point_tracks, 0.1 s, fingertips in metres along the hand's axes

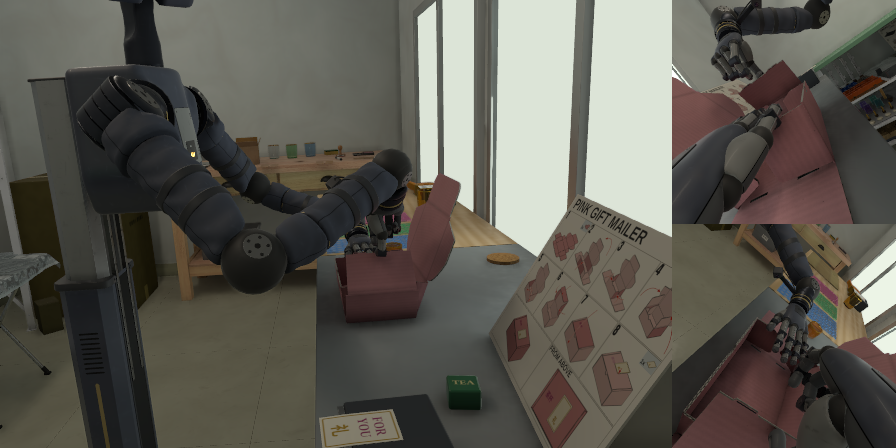R 85 58 1082, 5 95 31, -7 -30 95, 30, tips 16 16 107, 16 78 108, 6 44 74, -10 40 66, -21 39 59. L 61 137 1300, 8 93 -35, -14 36 92, 28, tips 52 -105 74, 27 -144 97, 4 -153 102, -18 -145 98, -39 -122 86. Base. Camera 442, -6 -97 -22
0: (374.6, 195.0, 1.045)
1: (378.0, 255.5, 1.059)
2: (374.4, 247.0, 1.106)
3 thumb: (0.016, 0.016, 0.107)
4 index: (0.016, 0.078, 0.108)
5 middle: (0.006, 0.044, 0.074)
6 ring: (-0.010, 0.040, 0.066)
7 little: (-0.021, 0.039, 0.059)
10: (355.2, 232.9, 1.343)
11: (357.9, 280.8, 1.323)
12: (361.4, 275.7, 1.278)
13 thumb: (0.052, -0.105, 0.074)
14 index: (0.027, -0.144, 0.097)
15 middle: (0.004, -0.153, 0.102)
16 ring: (-0.018, -0.145, 0.098)
17 little: (-0.039, -0.122, 0.086)
base: (0.000, 0.000, 0.000)

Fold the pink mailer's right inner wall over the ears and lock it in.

0: (373.6, 195.2, 1.078)
1: (376.8, 253.9, 1.092)
2: (373.4, 245.6, 1.139)
3 thumb: (0.016, 0.017, 0.106)
4 index: (0.016, 0.078, 0.107)
5 middle: (0.006, 0.044, 0.075)
6 ring: (-0.010, 0.040, 0.067)
7 little: (-0.021, 0.039, 0.060)
10: (356.5, 236.0, 1.344)
11: (357.9, 284.0, 1.326)
12: (361.9, 279.2, 1.280)
13 thumb: (0.052, -0.104, 0.075)
15 middle: (0.005, -0.153, 0.102)
16 ring: (-0.018, -0.145, 0.097)
17 little: (-0.041, -0.118, 0.089)
